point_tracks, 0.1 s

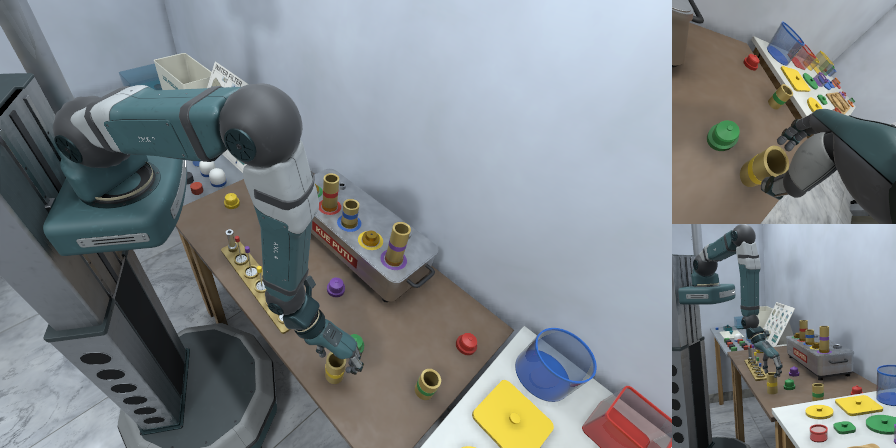R 2 304 834, -6 69 72, 91 33 -24, 52, tips 15 13 125, 24 80 126, 7 80 125. Camera 900, 6 -69 -72
0: (339.3, 332.3, 0.748)
1: (321.3, 351.5, 0.843)
2: (350.7, 364.8, 0.825)
3: (0.015, 0.013, 0.125)
4: (0.024, 0.080, 0.126)
5: (0.007, 0.080, 0.125)

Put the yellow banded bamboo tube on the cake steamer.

0: (338.8, 335.4, 0.758)
1: (322.6, 354.7, 0.851)
2: (348.6, 366.5, 0.836)
3: (0.015, 0.017, 0.125)
4: (0.024, 0.074, 0.126)
5: (0.007, 0.075, 0.125)
